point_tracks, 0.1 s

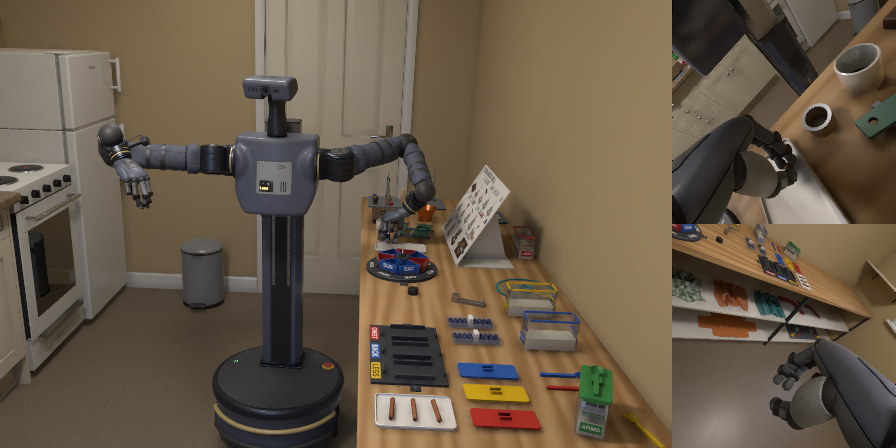R -578 -62 1879, 3 96 27, 74 16 -65, 15, tips 15 32 124, 23 62 126, 7 62 125, -10 40 66, -22 39 59. L 199 54 2274, -6 95 31, 95 15 -27, 4, tips 15 -37 125, 24 -56 126, 7 -58 126, -10 -40 60, -21 -40 55. Base. Camera 744, 3 -96 -29
0: (135.9, 162.4, 1.847)
1: (137.4, 201.4, 1.891)
2: (143.7, 203.1, 1.868)
3: (0.015, 0.032, 0.124)
4: (0.023, 0.062, 0.126)
5: (0.007, 0.062, 0.125)
6: (-0.010, 0.040, 0.066)
7: (-0.022, 0.039, 0.059)
10: (393.4, 206.2, 2.238)
11: (393.6, 238.7, 2.271)
12: (387.0, 237.6, 2.277)
13: (0.015, -0.037, 0.125)
14: (0.024, -0.056, 0.126)
15: (0.007, -0.058, 0.126)
16: (-0.010, -0.040, 0.060)
17: (-0.021, -0.040, 0.055)
base: (0.000, 0.000, 0.000)

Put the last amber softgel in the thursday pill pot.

0: (135.8, 162.4, 1.847)
1: (137.2, 201.4, 1.891)
2: (143.6, 203.1, 1.868)
7: (-0.021, 0.039, 0.059)
10: (395.1, 196.6, 2.218)
11: (394.7, 229.4, 2.252)
12: (389.2, 228.5, 2.257)
13: (0.016, -0.046, 0.122)
14: (0.023, -0.051, 0.124)
15: (0.006, -0.053, 0.124)
16: (-0.010, -0.041, 0.058)
17: (-0.021, -0.041, 0.053)
